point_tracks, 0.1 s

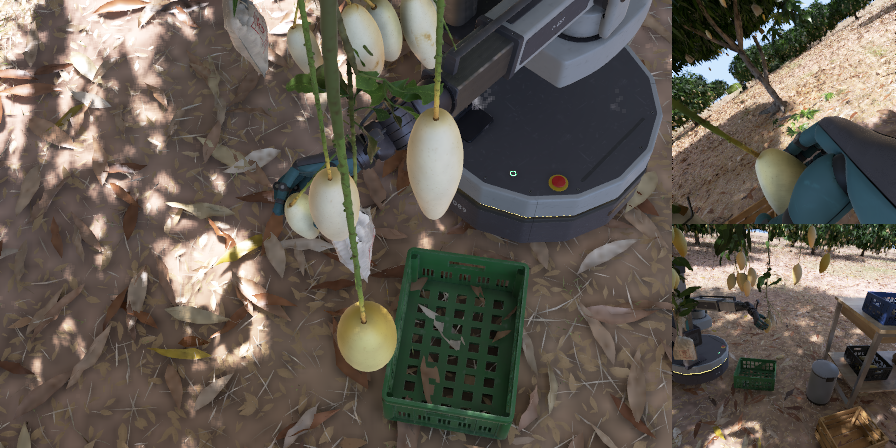R -63 -18 1399, -34 93 -10, -92 -31 25, 60, tips 15 10 122, 21 83 123, 4 85 123, -12 87 120, -28 87 105. Camera 2023, -8 -49 -87
0: (321.8, 146.5, 1.411)
1: (318.9, 219.7, 1.389)
2: (276.1, 205.2, 1.409)
3: (0.015, 0.010, 0.122)
4: (0.021, 0.083, 0.123)
5: (0.004, 0.085, 0.123)
6: (-0.012, 0.087, 0.120)
7: (-0.028, 0.087, 0.105)

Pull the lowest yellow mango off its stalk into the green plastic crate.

0: (321.8, 146.5, 1.411)
1: (317.1, 219.1, 1.390)
2: (277.8, 205.9, 1.408)
4: (0.021, 0.076, 0.123)
5: (0.004, 0.080, 0.123)
6: (-0.012, 0.083, 0.120)
7: (-0.028, 0.088, 0.105)
